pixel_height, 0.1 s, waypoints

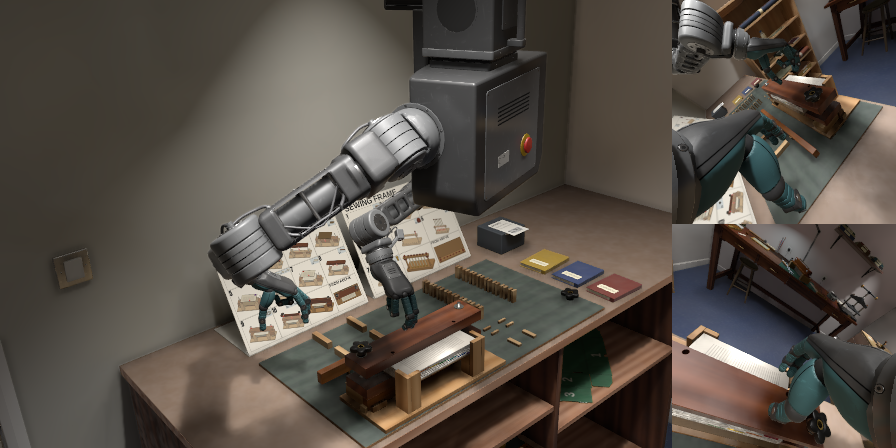R 96 858 1455, -1 100 -1, 46 0 -89, 49, tips 15 15 124, 24 79 125, 6 79 125, -10 40 66. L -177 858 1470, 0 100 0, -95 0 -30, 87, tips 15 4 124, 23 -97 126, 6 -98 125, -10 -40 66. Base. Camera 1059, -2 39 92, 100 6 0

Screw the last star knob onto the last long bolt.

R430307191500488499501t500499500i500499500m500500500r500500500 L283320202500500500499t500501500i499499500m500499500r500500500 B500500500
